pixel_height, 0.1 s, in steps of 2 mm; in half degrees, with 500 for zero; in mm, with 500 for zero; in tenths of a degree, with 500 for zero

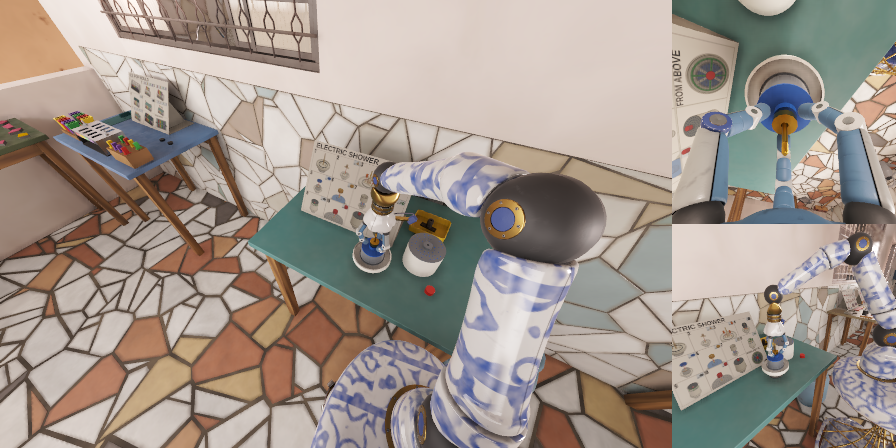R 125 577 436, 0 100 0, -60 0 -80, 38, tips 0 -27 147, 23 14 146, -24 13 147. Base. Camera 1528, 0 75 66, 100 0 0

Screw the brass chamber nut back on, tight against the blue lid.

R374240476500499500500i500500500m500500500 B500500500
